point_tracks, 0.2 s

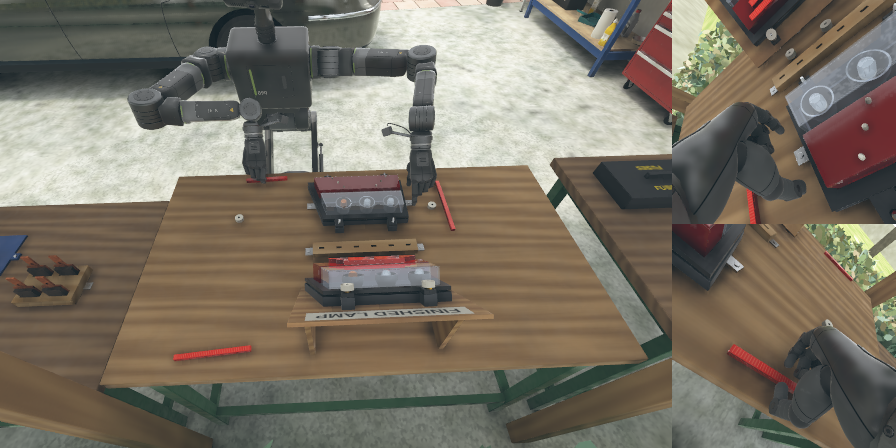R -245 -159 1124, 1 63 77, 9 77 -63, 11, tips 17 28 106, 17 65 108, 6 43 74, -10 40 66, -21 39 60. L 238 -100 1028, 0 63 78, -4 -77 63, 47, tips 15 -5 125, 15 -89 126, 6 -43 74, -10 -40 66, -21 -39 60. Base. Camera 783, -1 -63 -77
0: (257.1, 148.7, 1.032)
1: (264.0, 173.9, 1.134)
2: (263.5, 180.1, 1.115)
3: (0.017, 0.028, 0.106)
4: (0.017, 0.065, 0.108)
5: (0.006, 0.043, 0.074)
6: (-0.010, 0.040, 0.066)
7: (-0.021, 0.039, 0.060)
10: (418.0, 161.6, 0.935)
11: (408.7, 183.8, 1.049)
12: (412.7, 198.9, 1.007)
13: (0.015, -0.005, 0.125)
14: (0.015, -0.089, 0.126)
15: (0.006, -0.043, 0.074)
16: (-0.010, -0.040, 0.066)
17: (-0.021, -0.039, 0.060)
base: (0.000, 0.000, 0.000)

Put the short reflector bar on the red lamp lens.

0: (257.8, 152.1, 1.043)
1: (264.8, 176.7, 1.146)
2: (264.3, 182.8, 1.126)
4: (0.017, 0.065, 0.107)
5: (0.006, 0.044, 0.075)
6: (-0.010, 0.039, 0.066)
7: (-0.021, 0.038, 0.059)
15: (0.006, -0.044, 0.074)
